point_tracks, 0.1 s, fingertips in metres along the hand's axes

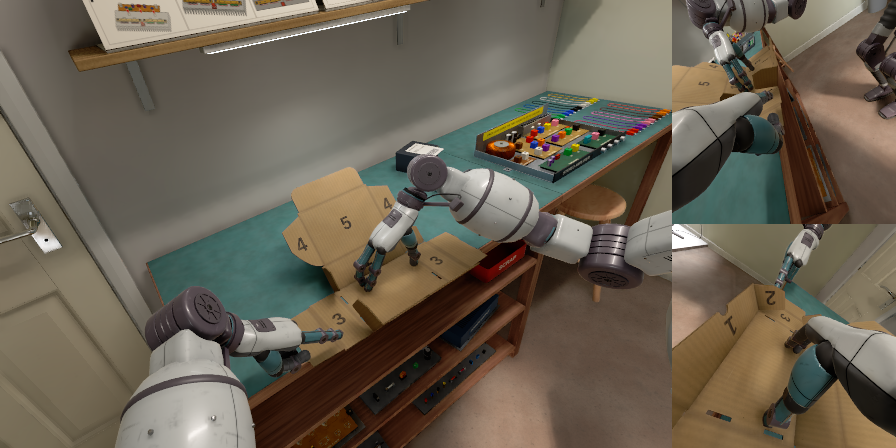R 134 115 893, 9 82 56, -86 34 -37, 119, tips 22 -12 151, 30 130 154, 6 130 154. L -96 286 689, 6 83 55, -75 41 -53, 0, tips 35 -100 109, 38 -180 117, 8 -50 80. Base. Camera 1431, -11 -82 -56
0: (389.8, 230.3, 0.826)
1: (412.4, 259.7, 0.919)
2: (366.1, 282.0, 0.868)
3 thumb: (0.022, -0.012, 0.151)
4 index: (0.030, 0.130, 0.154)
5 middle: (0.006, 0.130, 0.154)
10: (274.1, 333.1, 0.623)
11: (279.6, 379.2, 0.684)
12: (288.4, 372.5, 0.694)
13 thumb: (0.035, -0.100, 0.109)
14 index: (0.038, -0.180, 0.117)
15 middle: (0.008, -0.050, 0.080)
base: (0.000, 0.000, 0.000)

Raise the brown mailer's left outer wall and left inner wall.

0: (388.8, 235.0, 0.832)
1: (410.8, 263.7, 0.922)
2: (369.0, 285.3, 0.877)
3 thumb: (0.022, -0.007, 0.152)
4 index: (0.030, 0.129, 0.153)
5 middle: (0.007, 0.127, 0.156)
10: (266.5, 356.7, 0.600)
11: (276.8, 399.0, 0.666)
12: (285.0, 390.7, 0.677)
14 index: (0.038, -0.181, 0.115)
15 middle: (0.008, -0.049, 0.081)
